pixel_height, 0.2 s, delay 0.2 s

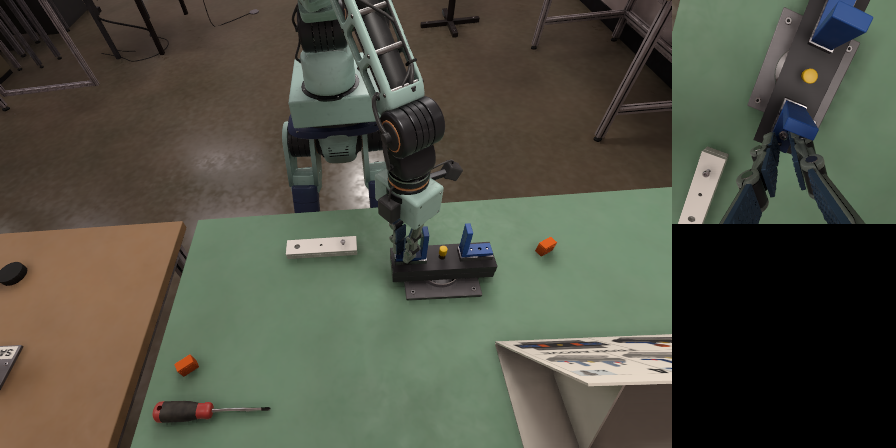R 70 601 423, 0 100 0, 62 0 -79, 15. Base. Camera 705, -8 77 63, 99 10 0

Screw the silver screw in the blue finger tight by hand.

R402247101500562500485
